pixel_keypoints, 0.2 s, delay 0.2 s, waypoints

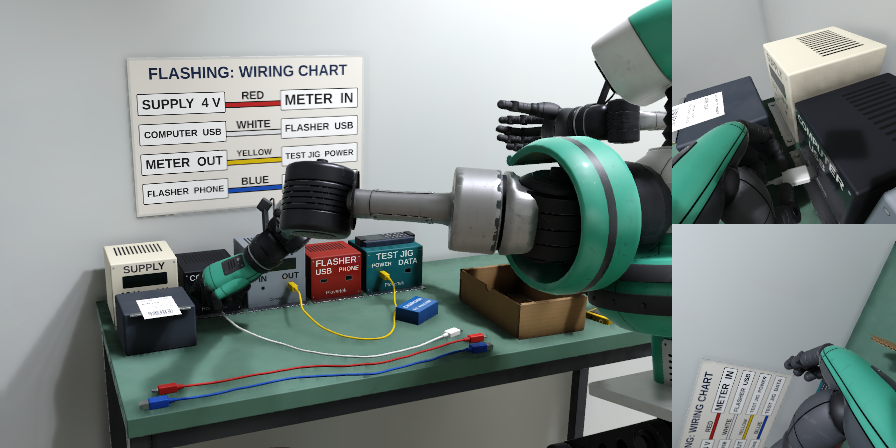R 305 -198 1391, -95 -17 24, 22 16 96, 96, tips 15 -12 123, 21 106 124, 4 106 125, -13 107 122, -28 104 102. L -219 152 1425, -19 75 64, 94 -5 33, 4, tips 18 -33 106, 22 -59 108, 7 -46 62, -11 -44 55, -23 -42 50. Base. Camera 527, 0 -97 -25

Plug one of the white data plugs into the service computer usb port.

R734350500 L388547505386615504376617506t502486493i499514491m500500500r501500499l501500500 B500500500
